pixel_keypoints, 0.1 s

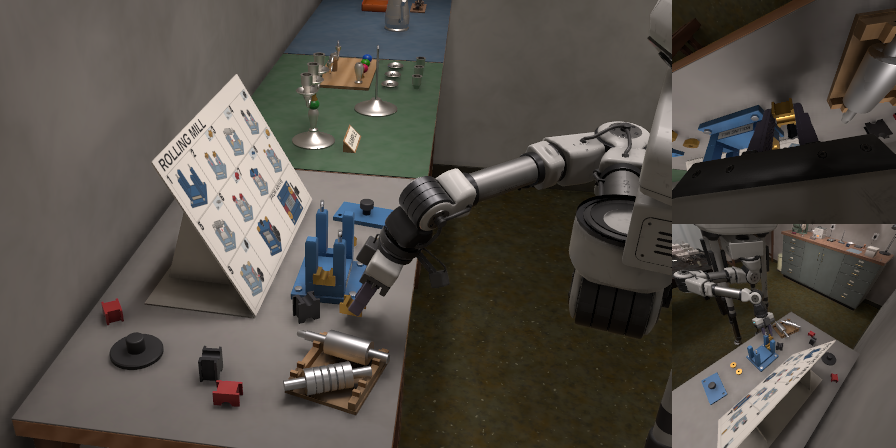R 40 128 1294, -43 71 56, -30 47 -83, 28. Base. Camera 788, 1 -87 -49

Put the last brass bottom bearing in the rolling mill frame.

R572496501539568491536578508 B500500500
